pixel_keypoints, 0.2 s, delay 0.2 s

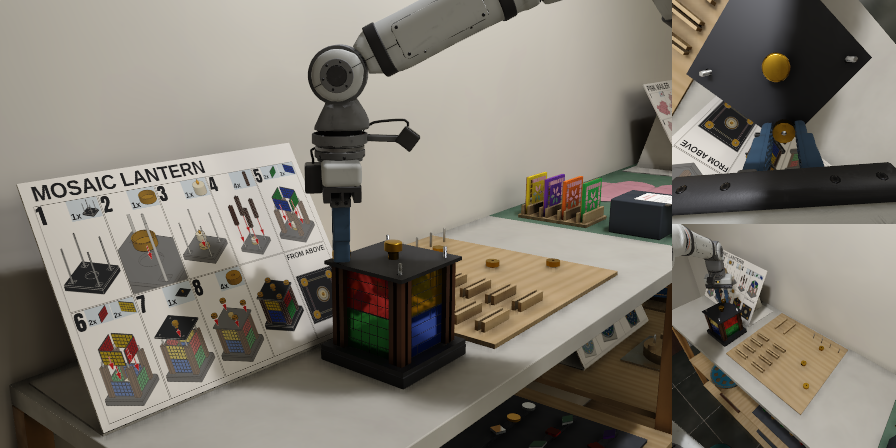R 7 33 970, 1 97 24, 4 24 -97, 24. Camera 423, -2 -97 -24

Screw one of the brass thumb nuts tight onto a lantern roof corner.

R503399500514532488495539512
